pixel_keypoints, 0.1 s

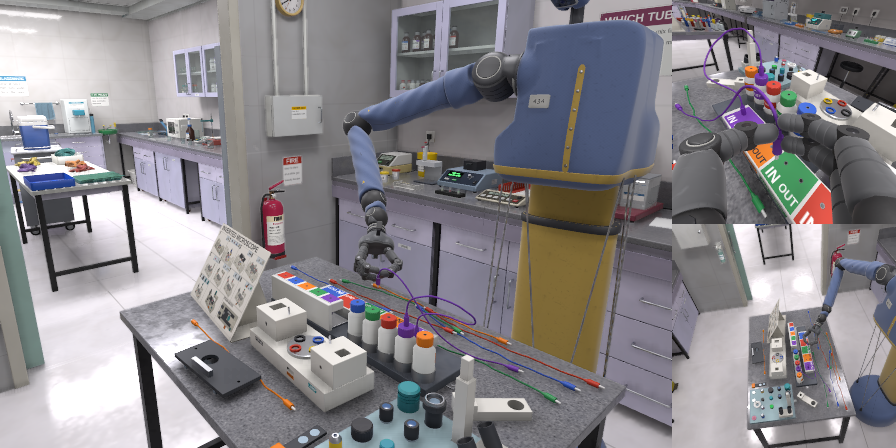R 118 152 1359, -7 65 -76, -100 -5 5, 0, tips 0 -18 159, 15 2 160, -15 7 162. Base. Camera 690, -1 -96 -27

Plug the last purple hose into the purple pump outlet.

R550552482550588471544587473t500509495i500496497m500490495 B500500500
